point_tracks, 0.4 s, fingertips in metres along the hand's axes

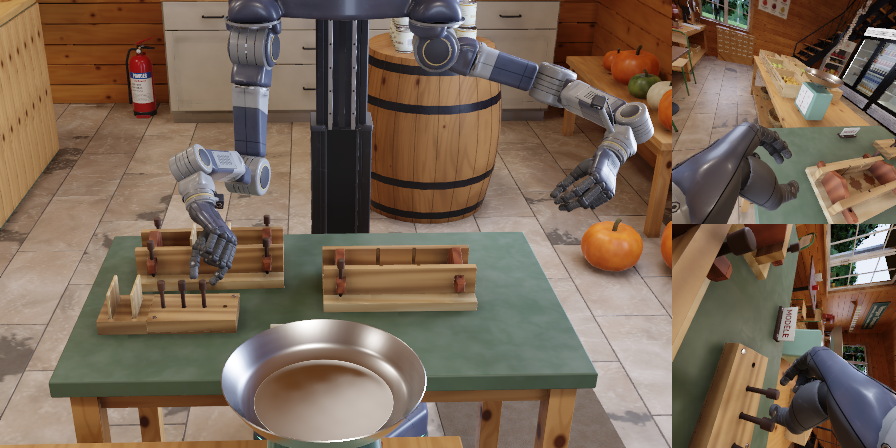R -255 100 1634, -32 93 -20, 88 21 -42, 17, tips 15 25 124, 15 69 126, 6 43 74, -9 40 65, -21 39 59. L 451 -53 1694, -79 56 25, -3 -44 90, 31, tips 15 -24 125, 24 -69 125, 6 -70 125, -10 -40 66, -21 -40 59. Base. Camera 895, 0 -90 -43
0: (224.8, 217.1, 1.658)
1: (195.9, 272.1, 1.642)
2: (211.4, 276.6, 1.626)
3 thumb: (0.015, 0.025, 0.124)
4 index: (0.015, 0.069, 0.126)
5 middle: (0.006, 0.043, 0.074)
6 ring: (-0.009, 0.040, 0.065)
7 little: (-0.021, 0.039, 0.059)
10: (610.9, 161.8, 1.664)
11: (555.8, 191.4, 1.717)
12: (562.4, 201.7, 1.672)
13 thumb: (0.015, -0.024, 0.125)
14 index: (0.024, -0.069, 0.125)
15 middle: (0.006, -0.070, 0.125)
16 ring: (-0.010, -0.040, 0.066)
17 little: (-0.021, -0.040, 0.059)
base: (0.000, 0.000, 0.000)

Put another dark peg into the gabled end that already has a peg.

0: (224.3, 223.9, 1.660)
1: (195.4, 278.9, 1.643)
2: (210.8, 283.4, 1.628)
3 thumb: (0.015, 0.024, 0.124)
5 middle: (0.006, 0.044, 0.073)
6 ring: (-0.010, 0.040, 0.065)
10: (610.9, 161.8, 1.664)
11: (555.7, 191.3, 1.717)
12: (562.4, 201.7, 1.672)
14 index: (0.023, -0.070, 0.125)
15 middle: (0.007, -0.070, 0.125)
